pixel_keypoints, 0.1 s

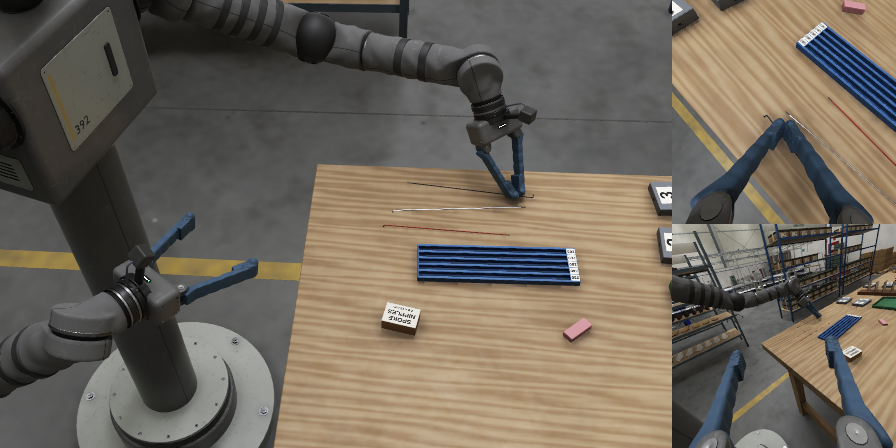R -180 33 1170, 64 -45 63, 76 50 -42, 124. L 352 -65 1502, 34 89 29, -85 43 -32, 0. Camera 1113, -4 -66 -75

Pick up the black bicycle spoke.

R322588500 L624367505634455507644447509
